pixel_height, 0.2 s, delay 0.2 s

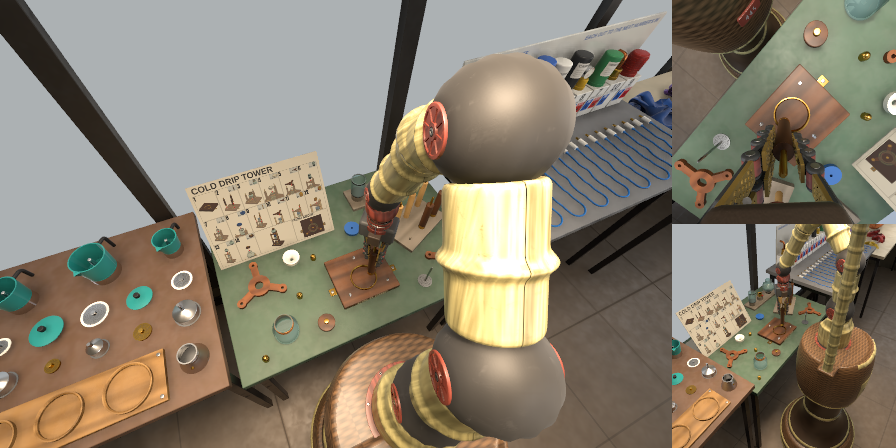R 111 791 442, 2 100 0, -93 2 36, 23. Base. Head -23 55. Camera 961, 0 82 57, 100 0 0

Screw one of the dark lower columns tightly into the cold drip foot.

R352275158498452501490 B500500500
